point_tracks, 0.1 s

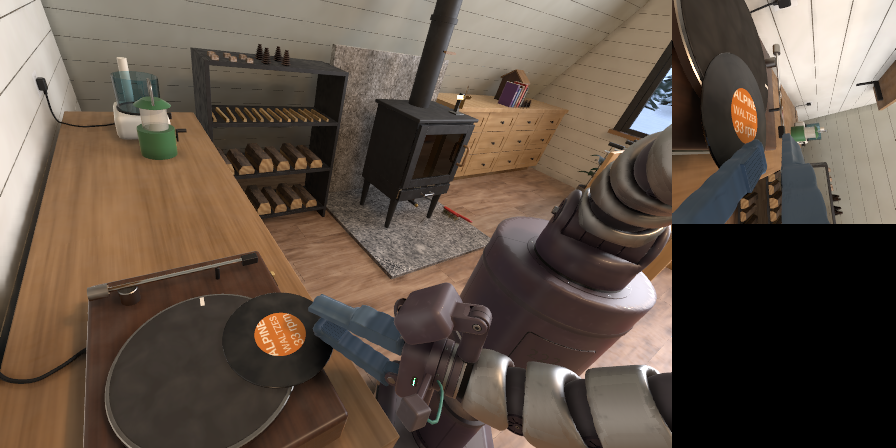R -23 128 481, -86 -27 44, 3 -88 -48, 22. Camera 519, 16 -82 -55
0: (393.8, 340.9, 0.427)
1: (320.2, 316.9, 0.491)
2: (320.3, 296.3, 0.470)

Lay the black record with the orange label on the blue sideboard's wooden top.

0: (419.8, 360.4, 0.436)
1: (345.3, 326.4, 0.498)
2: (349.0, 307.6, 0.476)
